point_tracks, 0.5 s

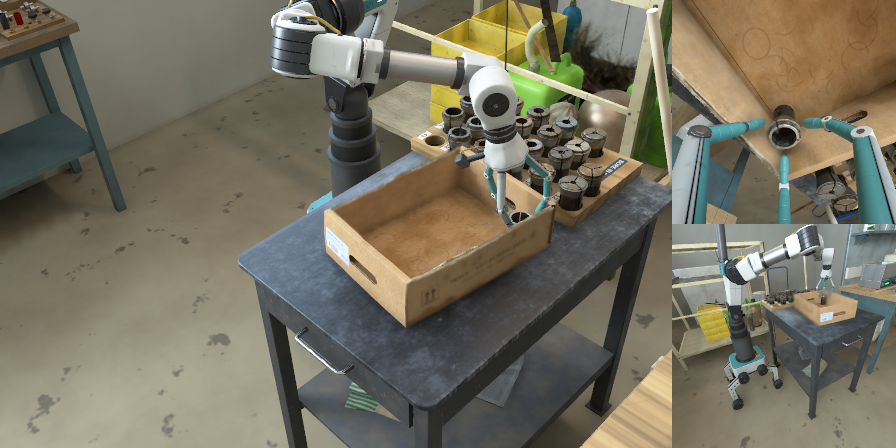R 371 -17 1421, 31 73 60, 44 -67 59, 67, tips 0 -40 199, 34 20 199, -34 20 199. Base. Camera 1771, -8 -78 -62
0: (507.7, 168.7, 1.349)
1: (511.3, 229.3, 1.395)
2: (523.5, 200.8, 1.447)
3: (0.000, -0.040, 0.199)
4: (0.034, 0.020, 0.199)
5: (-0.034, 0.020, 0.199)
base: (0.000, 0.000, 0.000)

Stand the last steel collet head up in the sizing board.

0: (506.4, 178.1, 1.363)
1: (512.5, 232.0, 1.420)
2: (519.8, 214.8, 1.451)
3: (0.000, -0.025, 0.197)
4: (0.014, 0.008, 0.195)
5: (-0.014, 0.009, 0.195)
